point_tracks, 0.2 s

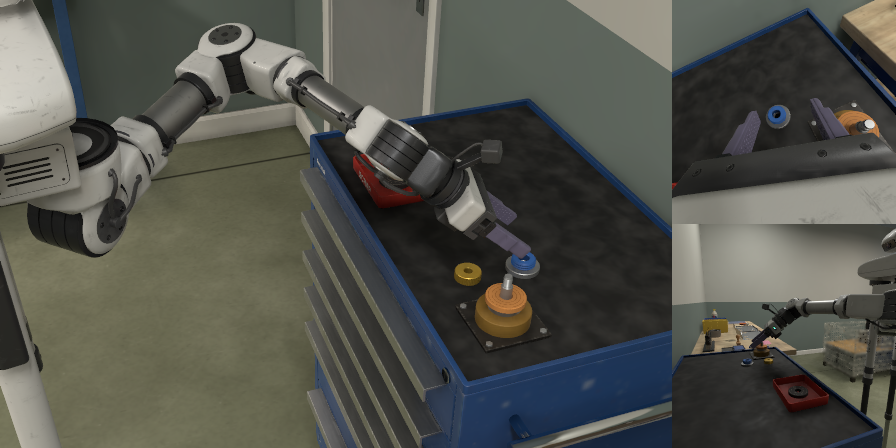R 253 11 1264, 77 49 42, 7 58 -81, 71. Base. Camera 831, 0 -81 -58
0: (452.2, 188.5, 1.214)
1: (504.6, 212.6, 1.301)
2: (519.7, 249.9, 1.227)
base: (0.000, 0.000, 0.000)

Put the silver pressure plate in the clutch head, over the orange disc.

0: (453.2, 195.0, 1.240)
1: (502.8, 217.2, 1.330)
2: (519.6, 253.8, 1.256)
